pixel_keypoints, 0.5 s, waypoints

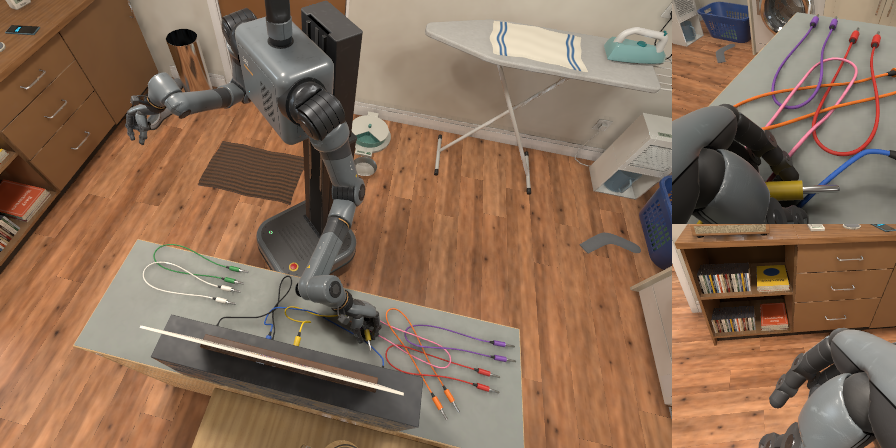R -663 -289 1208, -26 86 43, -79 -44 41, 11, tips 17 27 124, 25 65 125, 6 44 75, -13 40 67. L 88 327 1050, 8 91 41, -89 25 -39, 10, tips 17 -28 124, 25 -65 125, 6 -44 74, -13 -41 66. Base. Camera 1076, 5 -52 -85

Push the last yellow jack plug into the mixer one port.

R304317499304372501301369498t500500500i500500500m500500499r500500499 L527608493523663491534655494t500503500i500499500m500500500r500500500 B500500499
